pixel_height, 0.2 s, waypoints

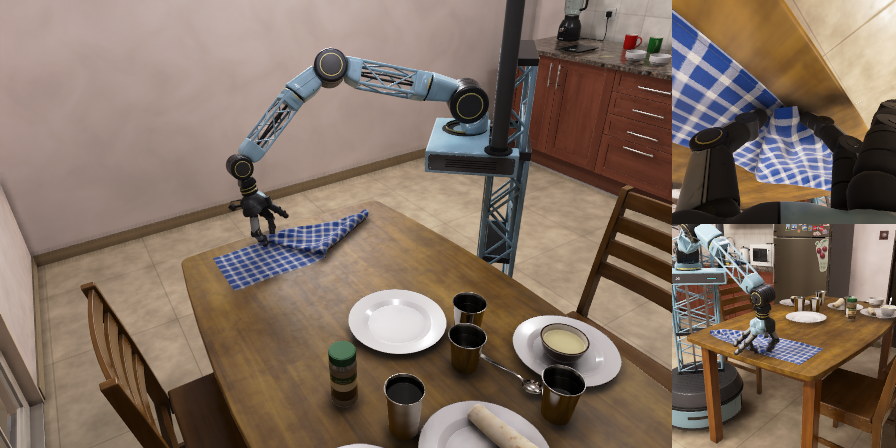R -297 943 1579, 25 97 -7, 26 0 97, 44, tips 0 -35 176, 30 122 159, 0 32 179, -30 125 157. Camera 968, -2 50 87, 100 5 0

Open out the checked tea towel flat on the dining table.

R267234026500500500493t500504500i500502498m500495500r500500499
